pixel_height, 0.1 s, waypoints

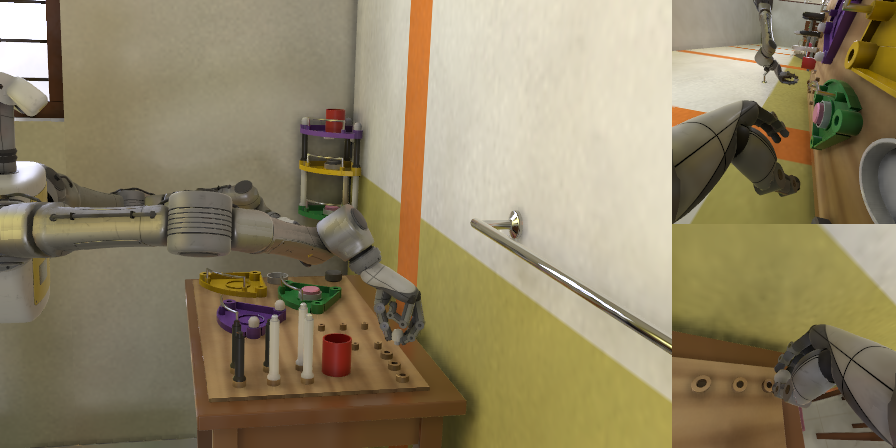R 137 566 1557, 1 100 0, 96 0 -28, 14, tips 16 35 134, 26 65 135, 6 66 135, -11 47 60. L -40 573 2133, 80 58 -16, -13 43 90, 64, tips 12 -11 134, 26 -91 136, 7 -90 136, -11 -43 72. Base. Camera 663, 1 22 98, 100 -3 0

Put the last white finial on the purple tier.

R334294135500472500486t501521492i498490497m500489495r500499500 L312258090499500500501t500501500i500500500m500500500r500500500 B500500500
